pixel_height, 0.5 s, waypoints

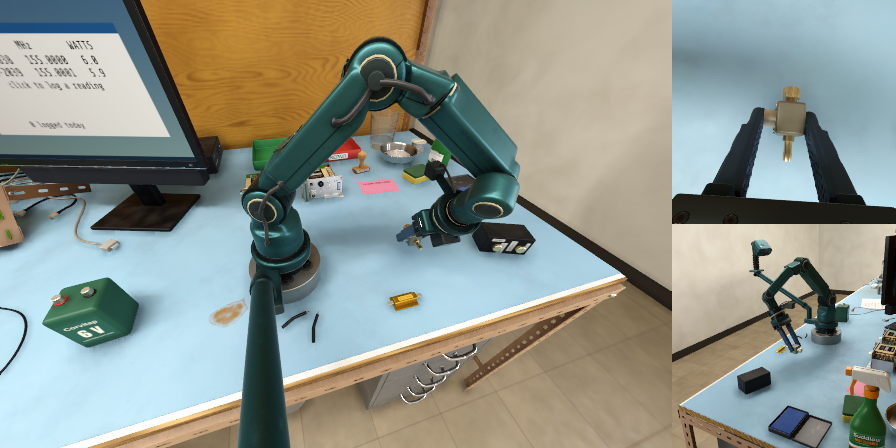R 167 348 355, -10 83 55, 98 0 18, 39. Camera 414, 0 66 75, 100 0 0

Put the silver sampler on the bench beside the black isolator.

R445239061501609500461
